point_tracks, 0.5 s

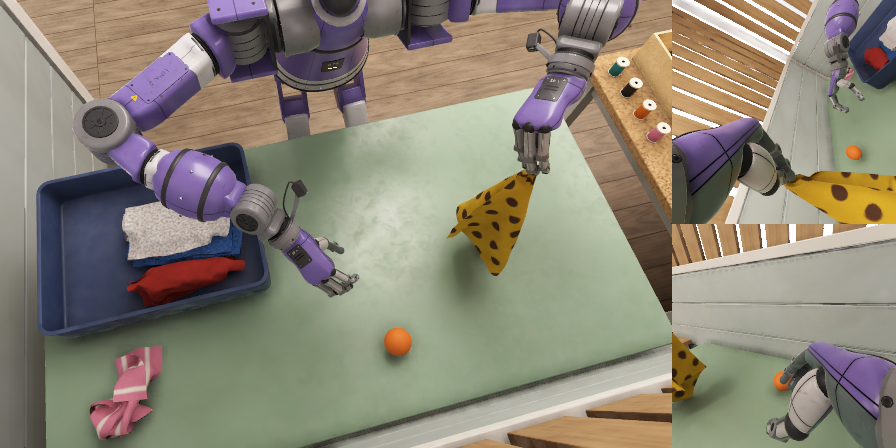R 19 81 900, 59 15 79, 36 83 -43, 50, tips 15 14 124, 21 79 125, 4 79 126, -12 80 122. L 313 -98 725, 14 82 56, 73 -46 50, 0, tips 11 -48 121, 21 -44 123, 2 -51 126, -12 -47 121. Base. Camera 1040, 1 -37 -93
0: (306.1, 258.1, 0.804)
1: (338.0, 248.4, 0.914)
2: (351.0, 278.6, 0.885)
3: (0.015, 0.014, 0.124)
4: (0.021, 0.079, 0.125)
5: (0.004, 0.079, 0.126)
6: (-0.012, 0.080, 0.122)
10: (536.9, 89.8, 0.658)
11: (531.4, 160.2, 0.730)
12: (525.1, 165.1, 0.720)
13: (0.011, -0.048, 0.121)
14: (0.021, -0.044, 0.123)
15: (0.002, -0.051, 0.126)
16: (-0.012, -0.047, 0.121)
base: (0.000, 0.000, 0.000)

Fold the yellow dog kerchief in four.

0: (322.9, 255.8, 0.837)
1: (365.9, 239.3, 0.923)
2: (376.9, 270.0, 0.894)
10: (537.3, 88.7, 0.656)
11: (531.8, 159.6, 0.728)
12: (525.5, 164.4, 0.718)
13: (0.019, -0.069, 0.110)
14: (0.019, -0.033, 0.117)
15: (0.005, -0.042, 0.120)
16: (-0.012, -0.047, 0.122)
